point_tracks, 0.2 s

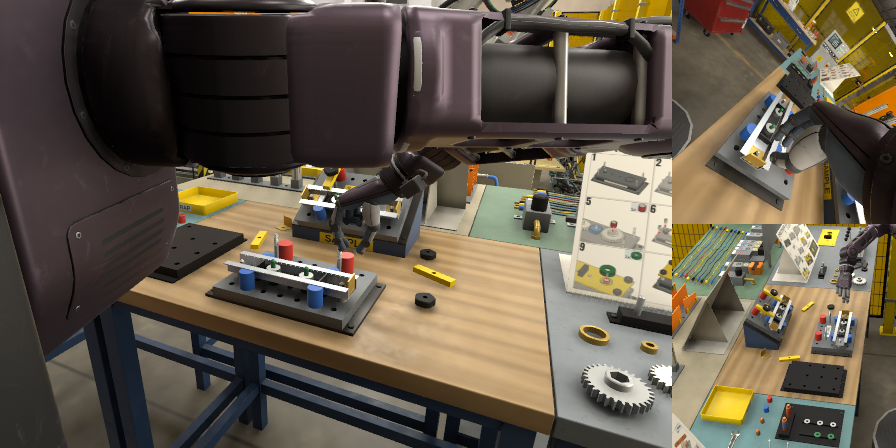R 25 32 621, -10 91 39, -90 -25 35, 14, tips 12 26 104, 20 53 105, 5 53 105, -8 34 55, -18 33 50. Base. Camera 366, 2 -94 -34
0: (361.2, 167.9, 0.574)
1: (361.6, 246.9, 0.615)
2: (341.2, 241.0, 0.627)
3: (0.012, 0.026, 0.104)
4: (0.020, 0.053, 0.105)
5: (0.005, 0.053, 0.105)
6: (-0.008, 0.034, 0.055)
7: (-0.018, 0.033, 0.050)
base: (0.000, 0.000, 0.000)

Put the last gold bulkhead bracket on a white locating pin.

0: (361.9, 168.1, 0.573)
1: (362.3, 247.2, 0.614)
2: (341.9, 241.3, 0.626)
4: (0.020, 0.052, 0.105)
5: (0.004, 0.053, 0.105)
7: (-0.018, 0.033, 0.049)
base: (0.005, 0.010, -0.011)
